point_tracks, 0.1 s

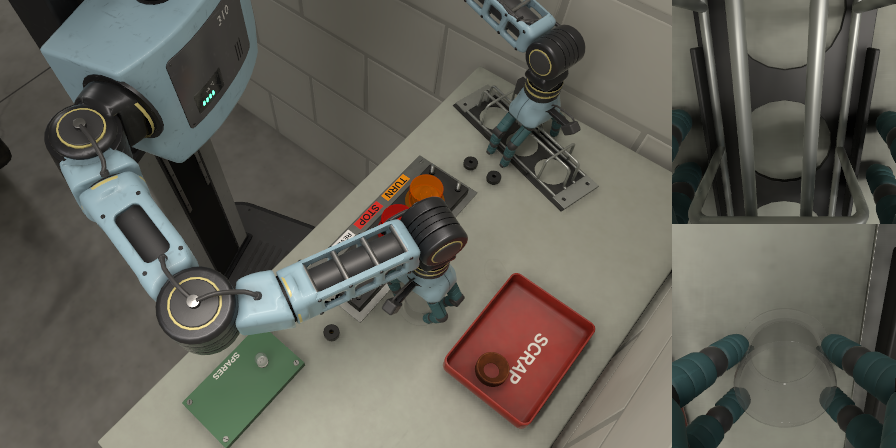R 137 118 949, 6 49 87, -74 -56 37, 41, tips 19 -28 131, 19 29 131, -19 31 131, -19 -30 131. L 355 -160 1123, 5 49 87, -84 49 -23, 107, tips 19 62 131, 19 -62 131, -19 -62 131, -19 62 131. Base. Camera 927, -5 -50 -87
0: (426.3, 264.4, 0.845)
1: (435.8, 308.5, 0.938)
2: (405.5, 285.5, 0.960)
3: (0.019, -0.028, 0.131)
4: (0.019, 0.029, 0.131)
5: (-0.019, 0.031, 0.131)
6: (-0.019, -0.030, 0.131)
10: (538.2, 95.3, 1.019)
11: (496.6, 154.2, 1.108)
12: (547.9, 123.2, 1.138)
13: (0.019, 0.062, 0.131)
14: (0.019, -0.062, 0.131)
15: (-0.019, -0.062, 0.131)
16: (-0.019, 0.062, 0.131)
base: (0.000, 0.000, 0.000)

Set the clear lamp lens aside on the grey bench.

0: (426.4, 264.5, 0.846)
1: (437.6, 309.9, 0.937)
2: (404.2, 284.5, 0.962)
3: (0.019, -0.032, 0.131)
4: (0.019, 0.033, 0.131)
5: (-0.019, 0.035, 0.131)
6: (-0.019, -0.034, 0.131)
10: (538.2, 95.4, 1.019)
11: (496.5, 154.3, 1.108)
12: (547.9, 123.2, 1.138)
15: (-0.019, -0.061, 0.131)
16: (-0.019, 0.061, 0.131)
